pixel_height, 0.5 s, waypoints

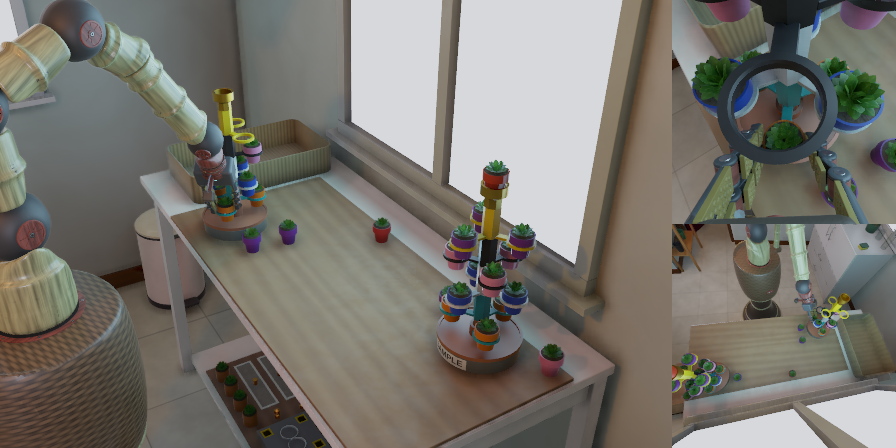R -302 872 1622, 1 86 52, 100 1 -3, 46. Base. Camera 992, -1 50 87, 100 2 0

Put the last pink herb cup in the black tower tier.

R224202121500500500513 B500500500
